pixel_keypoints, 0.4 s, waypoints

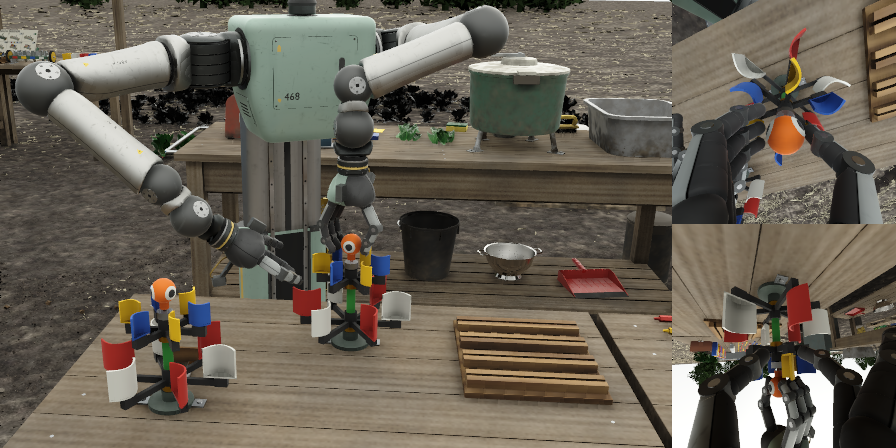R -89 98 1450, 75 48 45, -34 -30 89, 32, tips 0 -26 145, 23 103 129, 0 24 147, -23 102 129. L 29 40 1456, -2 95 31, 87 17 -47, 43, tips 0 31 145, 23 -29 147, 0 -30 147, -23 -29 147. Base. Camera 1550, 1 -95 -31

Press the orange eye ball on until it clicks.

R405529500459580498451564502t500500500i500500500m500500500r500500501 L516421494527512495502505493t500497499i500501499m500501499r500501500 B500500500
